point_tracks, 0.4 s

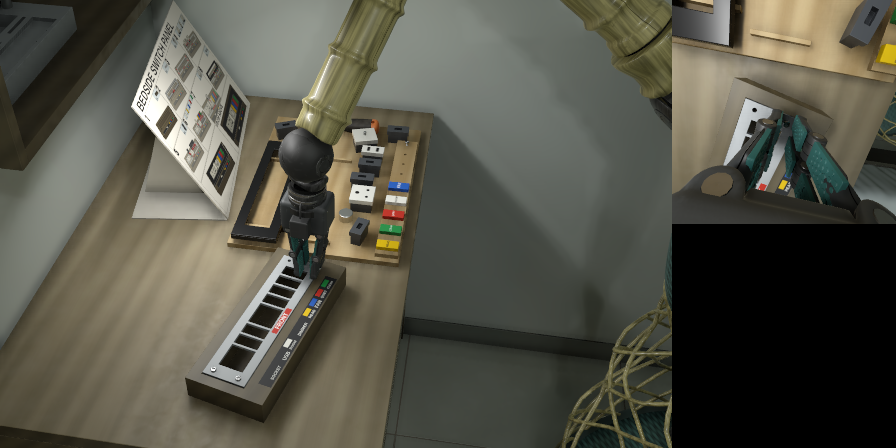R -47 65 1478, 0 76 65, 96 19 -22, 16. Base. Camera 1868, 0 -76 -65
0: (306.8, 207.8, 1.400)
1: (298.6, 258.1, 1.482)
2: (317.9, 262.2, 1.474)
base: (0.000, 0.000, 0.000)

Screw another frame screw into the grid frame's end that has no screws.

0: (311.5, 207.8, 1.401)
1: (303.9, 264.0, 1.472)
2: (321.1, 256.4, 1.487)
